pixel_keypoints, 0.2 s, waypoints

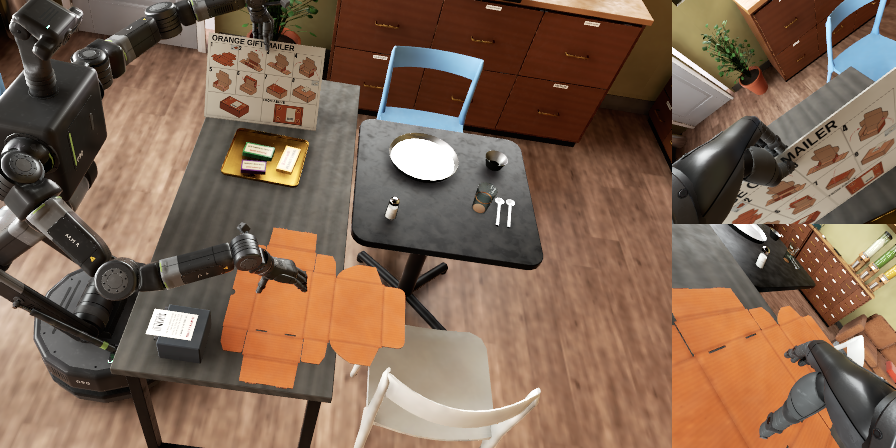R -155 171 1589, -14 66 74, 93 -16 32, 96, tips 15 -12 123, 21 106 124, 4 106 125, -13 107 122, -28 104 102. L -246 -643 2064, -2 85 53, -12 52 -84, 0, tips 16 -38 124, 21 -51 126, 4 -50 125, -13 -48 122, -28 -50 108. Base. Camera 1385, 13 -66 -74

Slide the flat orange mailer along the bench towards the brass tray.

R450555515426600515466588514 L430182502431235502432233502t500478491i499513494m500503498r501503499 B500500500
